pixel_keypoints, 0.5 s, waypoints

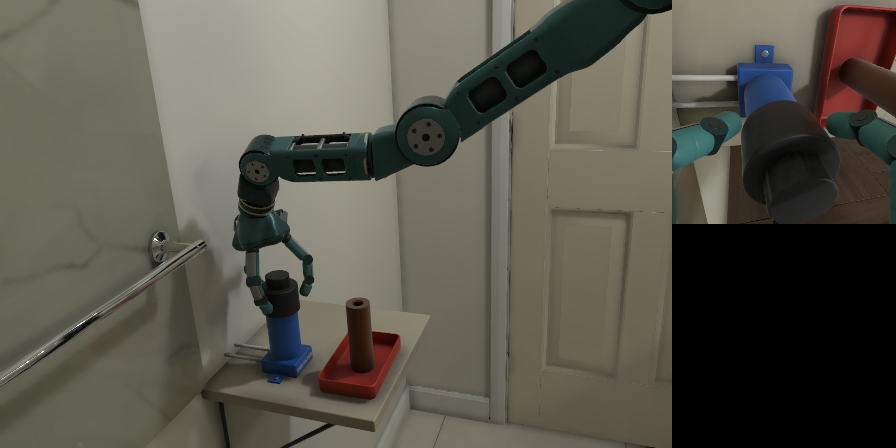R -100 124 1084, 25 96 14, 62 -5 -78, 74, tips 0 -45 152, 39 22 152, -40 23 153. Base. Camera 618, -8 -94 -34

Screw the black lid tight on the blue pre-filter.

R418510491419611488466600514t500500500i500500500m500500500 B500500500
